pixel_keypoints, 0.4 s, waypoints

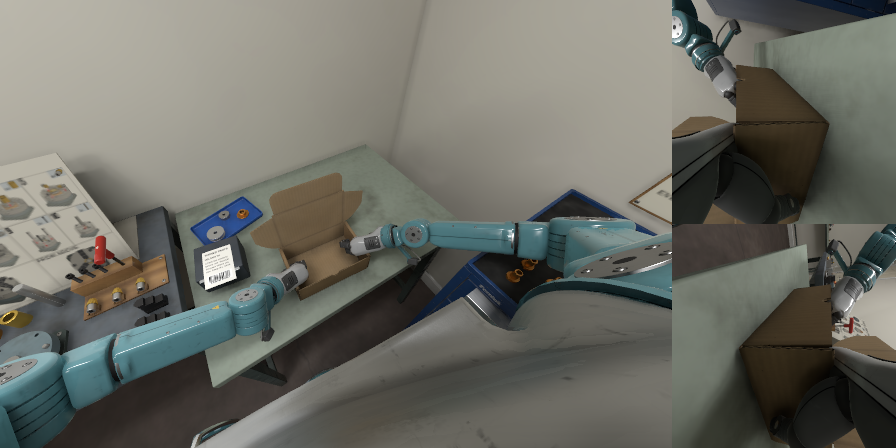R 52 61 711, -29 -1 96, -92 27 -28, 3, tips 11 39 121, 22 55 123, 4 58 123. L -132 137 651, -31 0 95, -86 42 -28, 3, tips 10 -35 123, 23 -52 122, 5 -54 123. Base. Head -26 52. Camera 616, 0 -62 -79

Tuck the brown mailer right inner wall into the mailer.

R530539520516531514513533518t502508497i500496498m500498500 L460584520451570519456567515t509469486i497511495m500505498 B500500500
